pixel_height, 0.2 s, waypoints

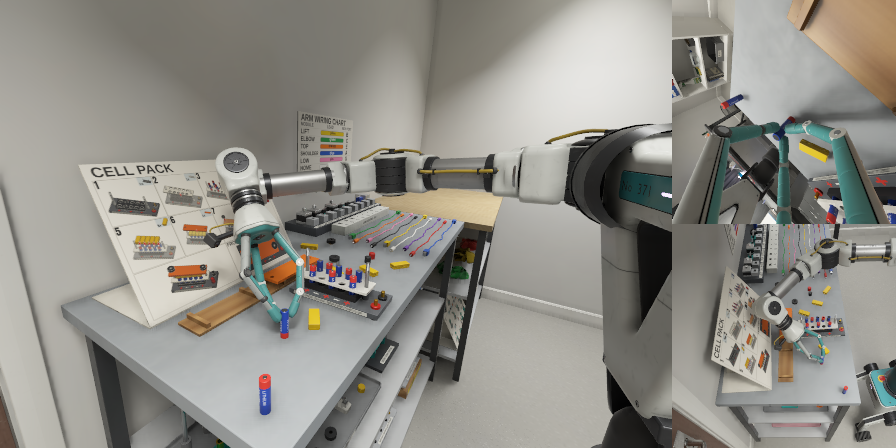R -77 285 447, 40 74 -54, 47 34 81, 11, tips 0 -14 199, 7 4 198, -11 6 199. Base. Camera 325, 1 27 96, 100 -5 0

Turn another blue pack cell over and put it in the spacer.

R282313038500500500499i500500500m500501500 B500500500
